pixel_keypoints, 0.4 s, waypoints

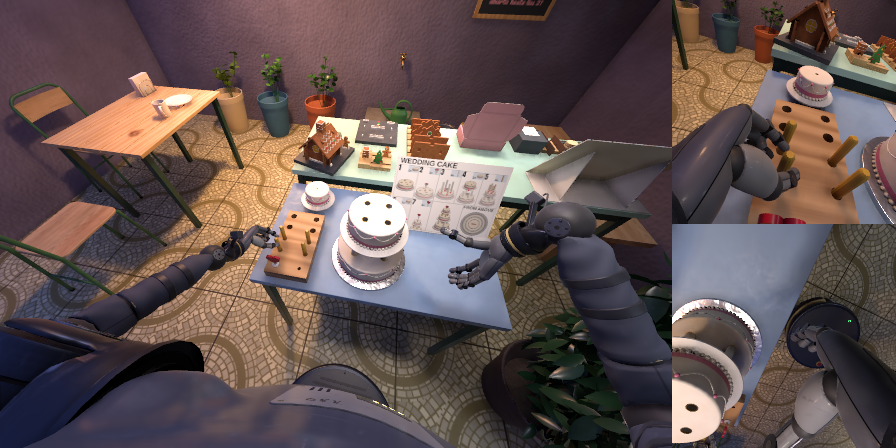R 272 72 555, -80 1 59, 40 76 52, 96, tips 15 -28 114, 21 121 114, 4 122 116, -13 122 112, -29 118 91. L -218 59 812, 75 26 61, 22 76 -61, 11, tips 15 -29 124, 15 -66 125, 6 -43 74, -10 -40 66, -21 -39 59. Base. Head 13 52. Camera 784, 0 -62 -78

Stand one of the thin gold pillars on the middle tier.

R669547500t500500500i500499500r500500500 L406511500440526504439520496t500493501i500507501m500500500r500500500l501501501 B500500500
